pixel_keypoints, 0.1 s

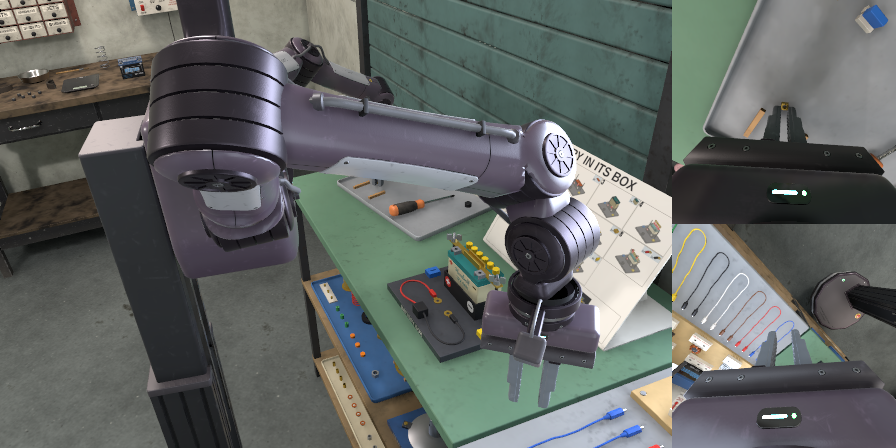R 219 190 649, 8 85 53, -94 -12 33, 21. L 125 -128 1704, 8 85 52, 87 19 -45, 9. Base. Camera 814, -8 -85 -52

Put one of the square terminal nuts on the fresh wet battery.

R703627500710753500672742500 L539376498544433500537432497 B500500500
